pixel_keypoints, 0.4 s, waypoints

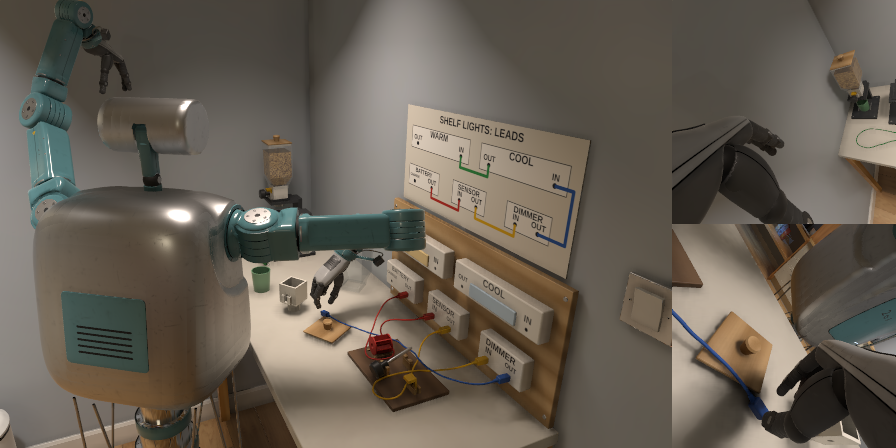R -30 213 1351, -12 87 48, -79 20 -58, 13, tips 16 27 124, 15 67 125, 6 44 74. L -642 -396 1446, 0 94 34, -21 33 -92, 96, tips 15 12 123, 21 -106 124, 4 -106 125. Base. Camera 706, 0 -94 -34

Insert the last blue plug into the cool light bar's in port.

R494577505493628503486632506t500505500i500495500m500499500 L274231500
